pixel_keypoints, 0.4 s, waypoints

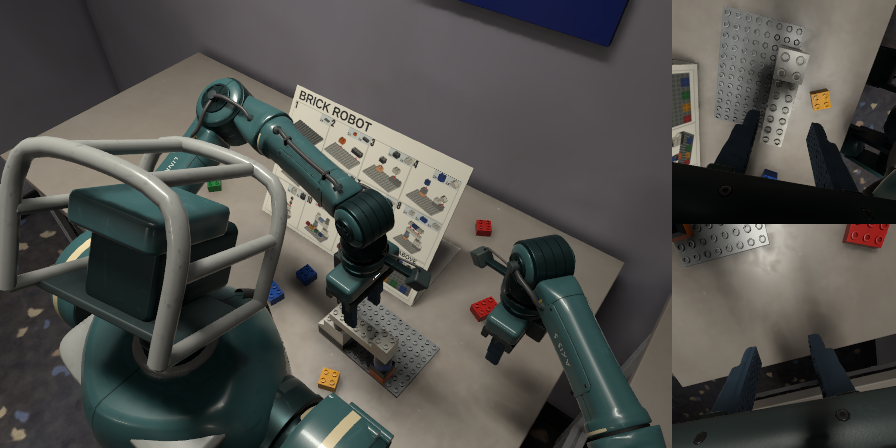R 260 187 783, 1 67 74, 69 -54 48, 46. L 42 133 798, 3 68 74, -68 55 -48, 46. Base. Camera 856, -2 -67 -74

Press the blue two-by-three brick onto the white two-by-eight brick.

R600562536577649533602612531 L458469613451556603478525600 B500500500
